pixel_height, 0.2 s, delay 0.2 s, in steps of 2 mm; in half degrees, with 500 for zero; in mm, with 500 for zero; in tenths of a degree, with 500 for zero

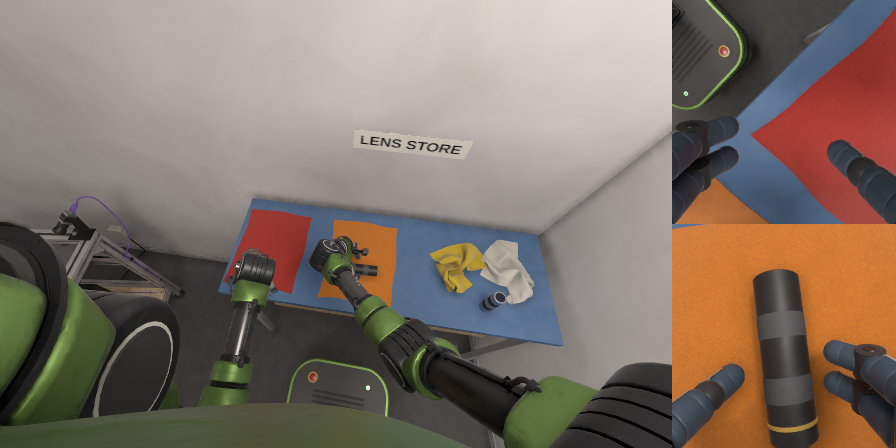R 72 931 388, 40 91 -6, -16 0 -99, 53, tips 0 -36 145, 12 35 146, -12 34 146. L -223 849 307, 0 100 0, -53 0 85, 59, tips 0 38 145, 12 -38 146, -12 -38 146. Base. Camera 1818, 0 86 51, 100 0 0

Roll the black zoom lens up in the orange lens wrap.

R363270454503500516492t500503500i500496500m500496500 L290280472501528500486t500490500i500508500m500508500 B500500500
